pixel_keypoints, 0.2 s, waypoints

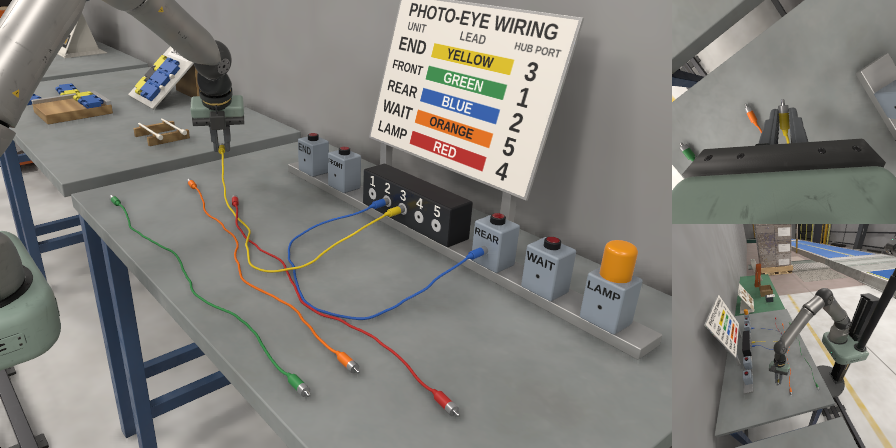R -261 -180 1445, -5 69 72, 99 -5 11, 14. Base. Camera 573, 0 -90 -44

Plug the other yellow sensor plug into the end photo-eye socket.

R387313496389379498398379495 B500500500
